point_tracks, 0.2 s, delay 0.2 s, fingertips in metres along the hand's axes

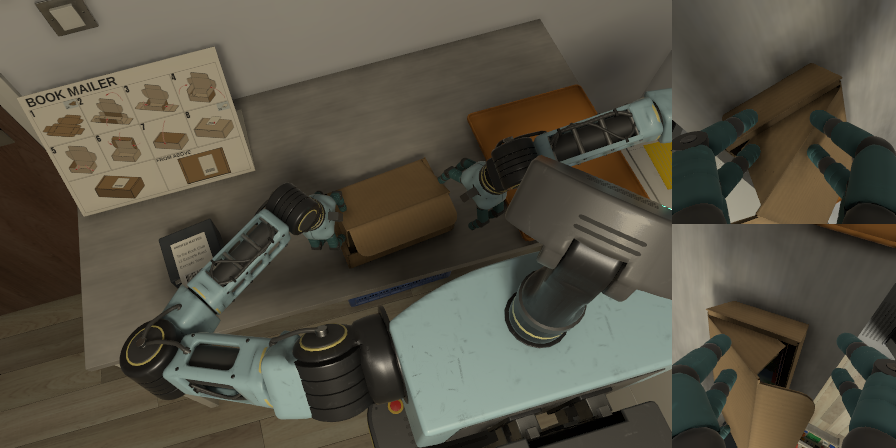R 256 -53 1071, -14 19 97, 54 84 -9, 92, tips 18 -54 131, 19 54 131, -19 54 131, -19 -54 131. L -6 -3 1104, 30 10 95, 4 -99 9, 44, tips 18 30 131, 19 -30 131, -19 -31 131, -19 30 131. Base. Camera 1977, -9 -43 -90
0: (489.9, 180.1, 0.955)
1: (448.8, 172.8, 1.076)
2: (480.2, 220.1, 1.066)
3 thumb: (0.018, -0.054, 0.131)
4 index: (0.019, 0.054, 0.131)
5 middle: (-0.019, 0.054, 0.131)
6 ring: (-0.019, -0.054, 0.131)
10: (312.0, 214.8, 0.990)
11: (332.6, 205.8, 1.107)
12: (331.2, 237.2, 1.101)
13 thumb: (0.018, 0.030, 0.131)
14 index: (0.019, -0.030, 0.131)
15 middle: (-0.019, -0.031, 0.131)
16 ring: (-0.019, 0.030, 0.131)
base: (0.000, 0.000, 0.000)

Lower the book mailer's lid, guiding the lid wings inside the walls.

0: (450.3, 203.5, 0.931)
1: (421.4, 187.6, 1.055)
2: (446.0, 240.0, 1.044)
6 ring: (-0.019, -0.055, 0.130)
10: (311.9, 214.7, 0.991)
11: (332.4, 205.9, 1.108)
12: (331.0, 237.2, 1.102)
13 thumb: (0.019, 0.030, 0.131)
14 index: (0.019, -0.031, 0.131)
15 middle: (-0.019, -0.030, 0.132)
16 ring: (-0.019, 0.024, 0.131)
